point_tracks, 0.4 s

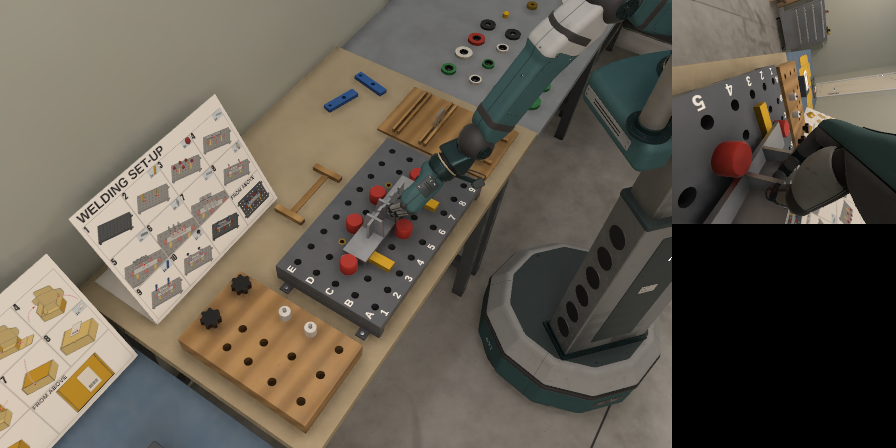R 126 -34 1417, -52 24 82, -55 64 -53, 0, tips 15 36 124, 16 55 126, 7 45 63. Base. Camera 2050, 0 -60 -80
0: (426.6, 192.3, 1.318)
1: (394.3, 204.6, 1.422)
2: (389.8, 210.3, 1.411)
3: (0.015, 0.036, 0.124)
4: (0.016, 0.055, 0.126)
5: (0.007, 0.045, 0.063)
base: (0.000, 0.000, 0.000)

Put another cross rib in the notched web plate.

0: (426.6, 192.4, 1.318)
1: (395.2, 203.5, 1.424)
2: (388.9, 211.4, 1.409)
3: (0.015, 0.031, 0.124)
4: (0.015, 0.063, 0.125)
5: (0.007, 0.044, 0.070)
